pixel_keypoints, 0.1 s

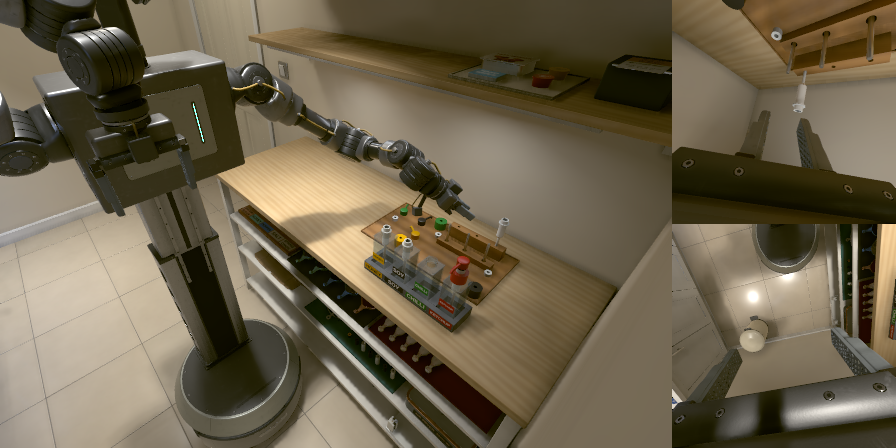R -304 -51 583, 2 79 61, 75 -42 51, 110. L 385 -35 1008, 79 48 37, -2 -59 81, 34. Base. Camera 819, -2 -79 -61

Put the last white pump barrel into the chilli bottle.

R294352500 L621448510642470514650485516 B500500500
